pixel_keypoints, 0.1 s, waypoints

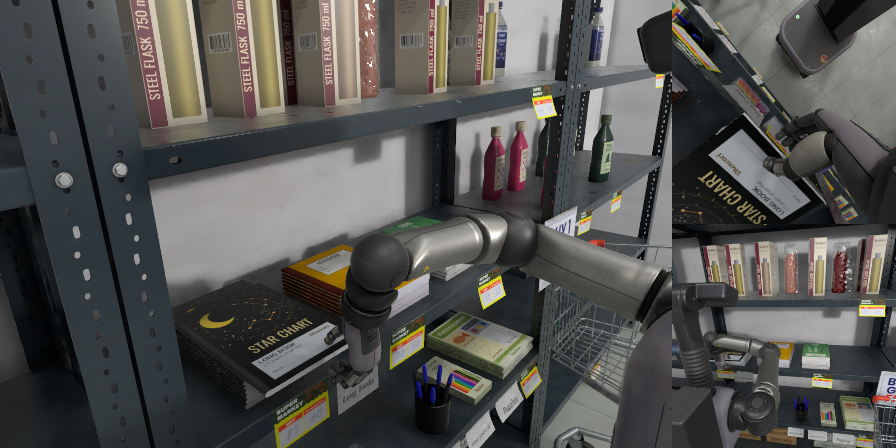R 1 189 690, -57 34 75, 42 90 -9, 27, tips 13 20 104, 18 59 105, 3 60 105, -10 59 102. Base. Camera 459, -5 -95 -32

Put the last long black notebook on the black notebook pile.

R553661484491675476505714475t500501499i500500500m500500500r500500499 B500501500
